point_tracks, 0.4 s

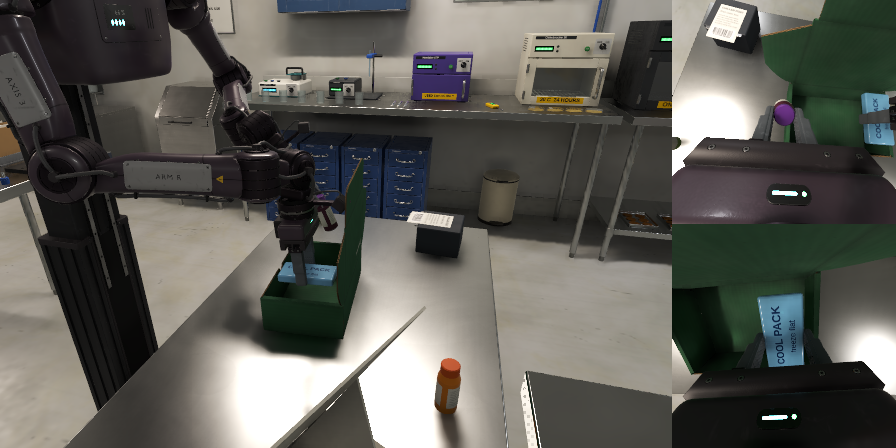R -60 91 827, 9 91 41, -19 42 -89, 55. L -43 -58 984, 64 74 21, -19 41 -89, 28. Base. Camera 544, -1 -91 -42
0: (297.0, 213.4, 0.779)
1: (309.3, 260.1, 0.860)
2: (299.7, 279.6, 0.794)
10: (282.3, 158.8, 0.959)
11: (314.2, 202.0, 0.963)
12: (318.9, 194.6, 1.006)
base: (0.000, 0.000, 0.000)

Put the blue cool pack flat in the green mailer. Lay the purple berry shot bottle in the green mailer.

0: (304.2, 251.2, 0.810)
1: (314.7, 293.1, 0.890)
2: (306.3, 313.5, 0.827)
10: (282.5, 158.8, 0.959)
11: (314.6, 201.7, 0.965)
12: (318.8, 195.0, 1.003)
